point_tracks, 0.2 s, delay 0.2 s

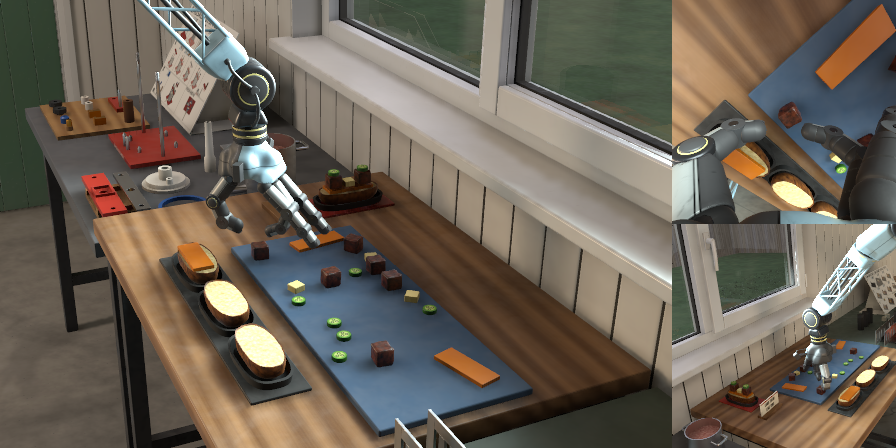R -149 15 1742, 1 92 40, 95 12 -29, 43, tips 0 -34 158, 30 125 157, 0 32 160, -30 124 157. Base. Camera 800, 0 -91 -42
0: (250.3, 169.1, 1.694)
1: (237.3, 228.9, 1.751)
2: (269.2, 233.1, 1.733)
3: (0.000, -0.034, 0.158)
4: (0.030, 0.125, 0.157)
5: (0.000, 0.032, 0.160)
6: (-0.030, 0.124, 0.157)
base: (0.000, 0.000, 0.000)

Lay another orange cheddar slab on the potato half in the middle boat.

0: (288.5, 165.3, 1.730)
1: (279.1, 221.7, 1.798)
2: (301.8, 231.1, 1.757)
4: (0.030, 0.124, 0.157)
5: (0.000, 0.031, 0.160)
